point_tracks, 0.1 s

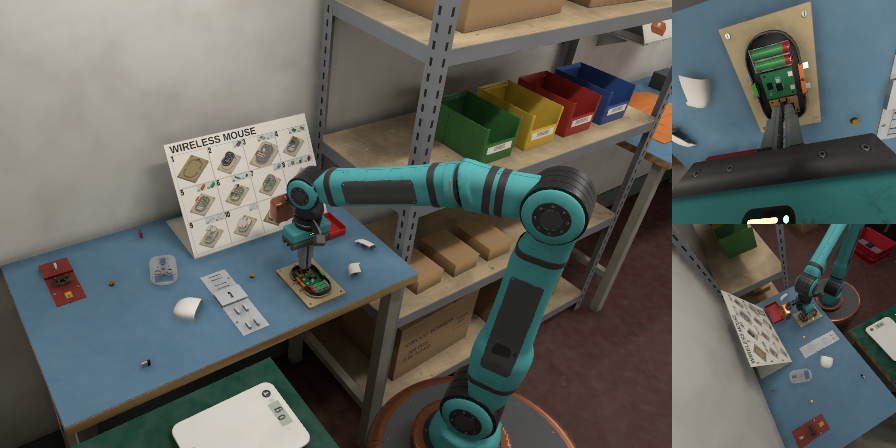R -78 97 1530, -8 81 59, -82 29 -50, 5. Camera 1829, 8 -81 -58
0: (306.2, 223.0, 1.459)
1: (308.0, 259.7, 1.536)
2: (299.8, 262.9, 1.523)

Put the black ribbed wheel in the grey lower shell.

0: (306.3, 223.9, 1.460)
1: (307.3, 260.8, 1.535)
2: (300.5, 263.4, 1.525)
